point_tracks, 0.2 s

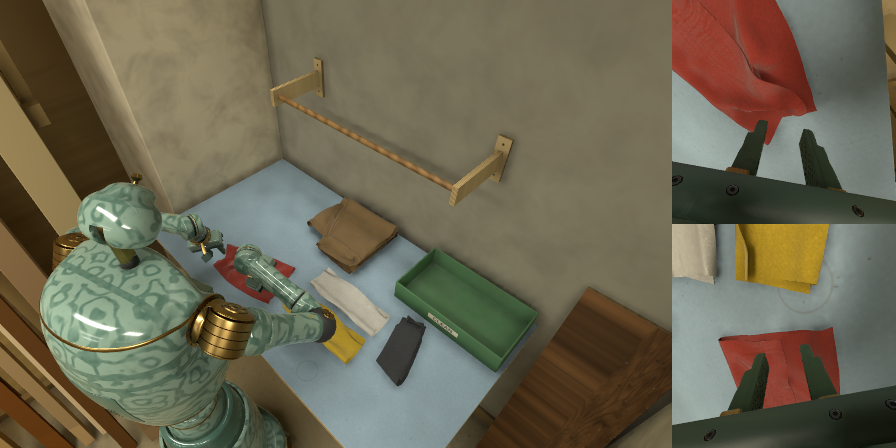R -223 203 1369, 18 47 86, -43 83 -36, 36. L -432 102 1453, 14 45 88, -98 21 5, 37. Base. Camera 1158, -2 -71 -70
0: (257.6, 269.4, 1.265)
1: (273.8, 275.2, 1.379)
2: (265.8, 289.6, 1.358)
10: (201.4, 237.2, 1.347)
11: (208.3, 252.6, 1.454)
12: (223.3, 249.3, 1.452)
base: (0.000, 0.000, 0.000)

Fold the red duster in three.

0: (257.0, 269.2, 1.264)
1: (272.6, 276.4, 1.377)
2: (264.4, 290.8, 1.354)
10: (201.7, 236.7, 1.347)
11: (207.6, 254.1, 1.450)
12: (222.6, 249.0, 1.453)
